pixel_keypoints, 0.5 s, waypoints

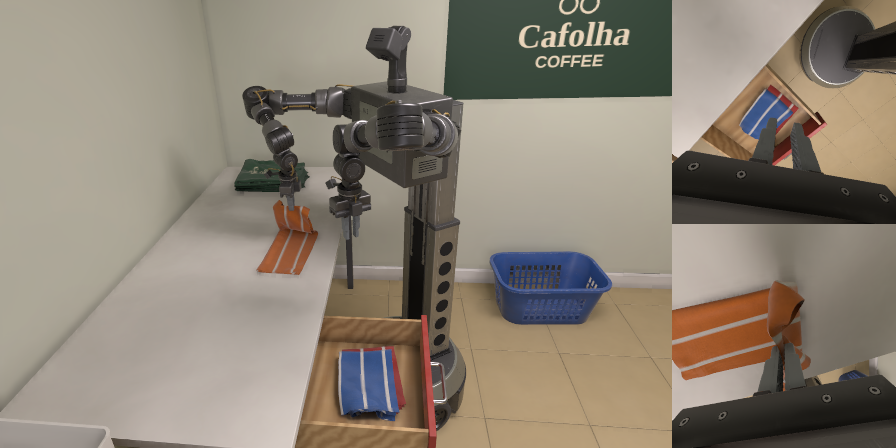R -175 -69 1833, 6 82 56, 15 -56 81, 5. L 44 28 1358, 4 88 47, 90 -23 37, 20. Base. Camera 1723, -4 -89 -46

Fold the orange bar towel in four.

R446447461449490464451481469 L513457500 B500500500
